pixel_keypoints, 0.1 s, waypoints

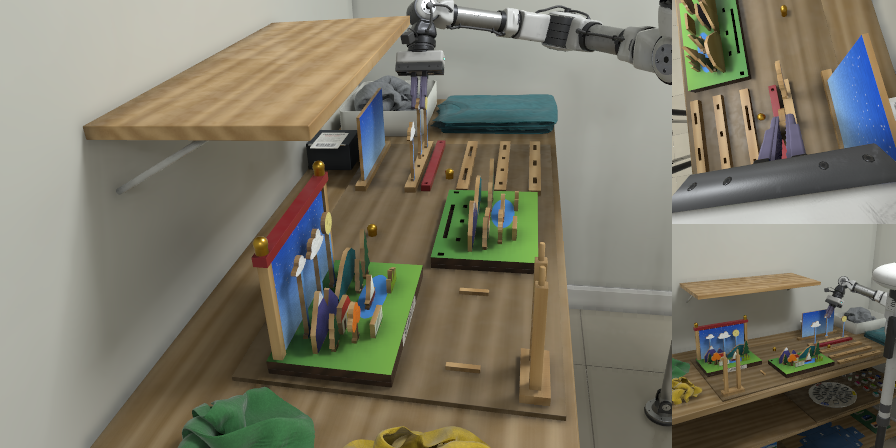R 196 -289 1509, -6 100 -3, -96 -5 27, 7. Base. Camera 635, -9 -89 -45

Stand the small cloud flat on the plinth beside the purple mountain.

R608245453610323454601323453
